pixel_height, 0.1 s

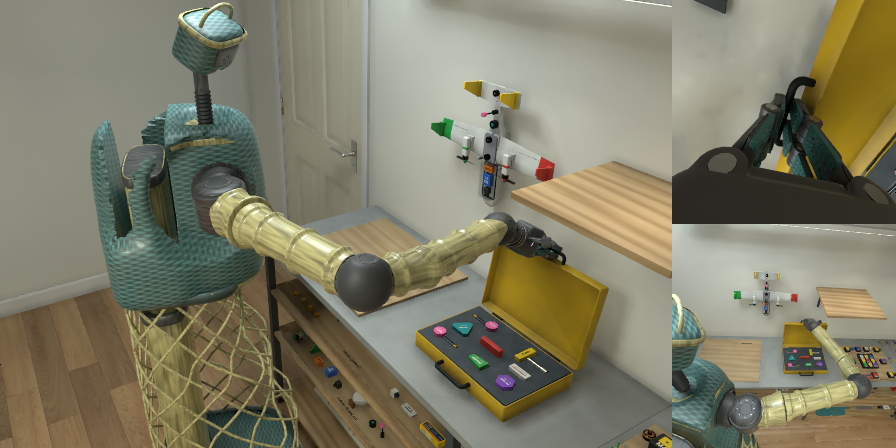R 566 863 1489, 75 50 43, -44 86 -25, 10. Base. Camera 1188, -1 46 89, 100 2 0

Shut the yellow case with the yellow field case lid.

R540249331498499500491 B500500500
